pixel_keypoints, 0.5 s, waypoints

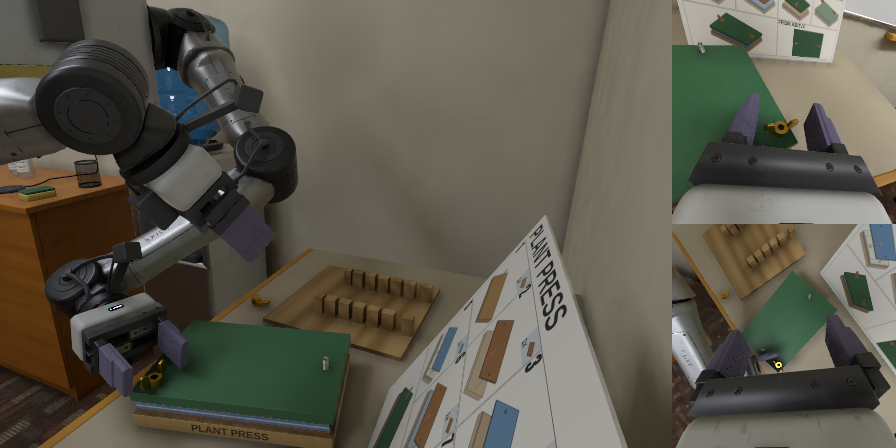R -115 3 454, 45 61 65, 66 27 -70, 94. L -214 162 492, 76 38 -52, -62 20 -76, 57. Base. Camera 392, 0 -95 -32

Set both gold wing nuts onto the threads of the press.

R299424572357542505351599537 L268528567275629599330618601
